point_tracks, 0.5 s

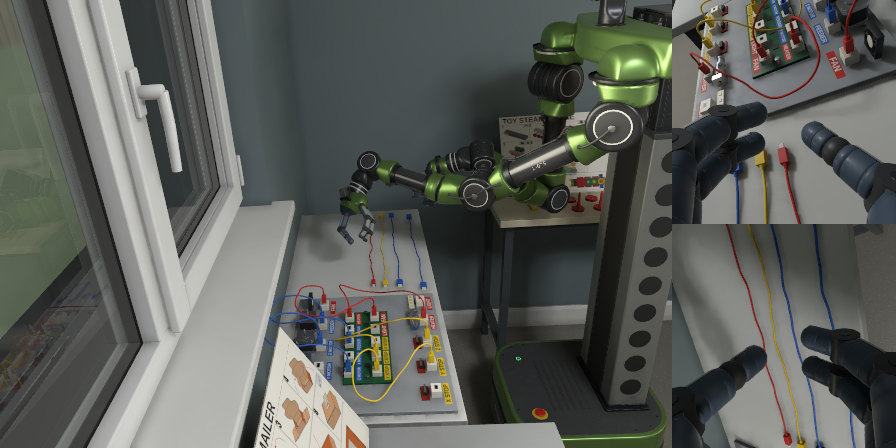R 271 -85 1776, -44 69 57, 86 50 6, 23, tips 0 -20 146, 12 20 147, -12 19 147. L 60 38 1606, 6 85 -52, -85 32 42, 23, tips 0 21 145, 12 -20 146, -12 -20 146. Base. Camera 877, -8 -90 -44
0: (441.3, 168.1, 1.707)
1: (414.6, 192.9, 1.774)
2: (426.1, 199.7, 1.777)
3: (0.000, -0.020, 0.146)
4: (0.012, 0.020, 0.147)
5: (-0.012, 0.019, 0.147)
10: (352.8, 201.5, 1.669)
11: (349.4, 238.5, 1.616)
12: (362.5, 233.8, 1.597)
13: (0.000, 0.021, 0.145)
14: (0.012, -0.020, 0.146)
15: (-0.012, -0.020, 0.146)
base: (0.000, 0.000, 0.000)

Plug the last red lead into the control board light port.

0: (418.9, 161.7, 1.736)
1: (400.3, 186.0, 1.824)
2: (412.8, 187.7, 1.832)
3: (0.000, -0.021, 0.146)
10: (369.2, 223.3, 1.707)
11: (361.6, 259.1, 1.652)
12: (374.1, 255.4, 1.629)
